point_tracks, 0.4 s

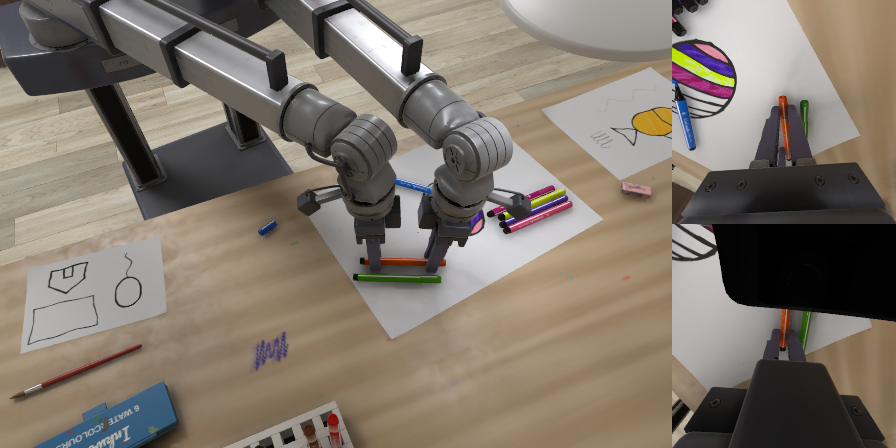R 61 54 736, 12 60 79, -5 80 -60, 11. L 149 55 731, -5 59 81, -5 80 -59, 11. Camera 641, -3 -59 -80
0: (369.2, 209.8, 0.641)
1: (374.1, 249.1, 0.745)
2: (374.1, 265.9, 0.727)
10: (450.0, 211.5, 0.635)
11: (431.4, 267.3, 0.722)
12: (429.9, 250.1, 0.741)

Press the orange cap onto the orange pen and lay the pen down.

0: (368.1, 210.0, 0.641)
1: (373.1, 246.5, 0.748)
2: (373.1, 268.7, 0.724)
10: (451.3, 211.7, 0.634)
11: (433.2, 270.2, 0.719)
12: (431.2, 247.5, 0.743)
